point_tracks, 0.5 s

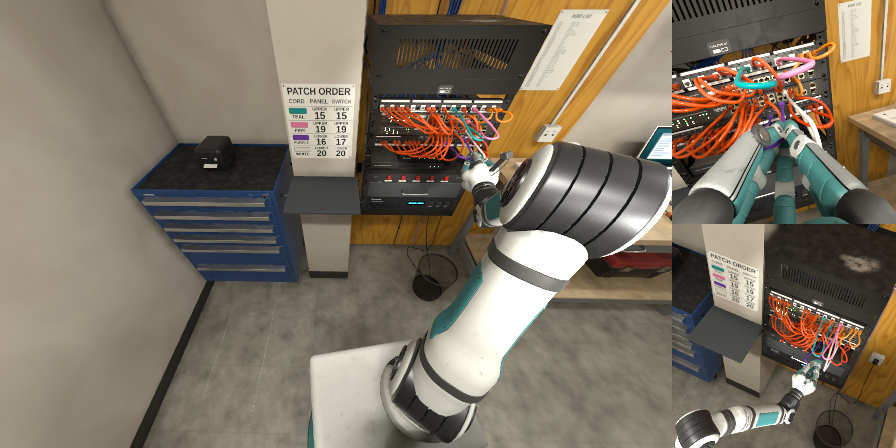R 461 -223 754, 17 -78 60, 40 61 69, 2, tips 0 -9 149, 9 -2 152, 6 7 151, -4 8 151, -7 -2 151. Base. Camera 1622, 0 -69 -73
0: (479.9, 180.8, 0.682)
1: (472.1, 154.2, 0.746)
2: (471.9, 159.4, 0.761)
3: (0.000, -0.009, 0.149)
4: (0.009, -0.002, 0.152)
5: (0.006, 0.007, 0.151)
6: (-0.004, 0.008, 0.151)
7: (-0.007, -0.002, 0.151)
base: (0.000, 0.000, 0.000)

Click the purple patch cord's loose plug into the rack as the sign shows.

0: (475.7, 178.0, 0.699)
1: (467.7, 143.9, 0.740)
2: (470.1, 163.4, 0.796)
3: (0.000, 0.030, 0.117)
4: (-0.045, 0.014, 0.100)
5: (-0.028, -0.038, 0.099)
6: (0.027, -0.037, 0.100)
7: (0.044, 0.014, 0.101)
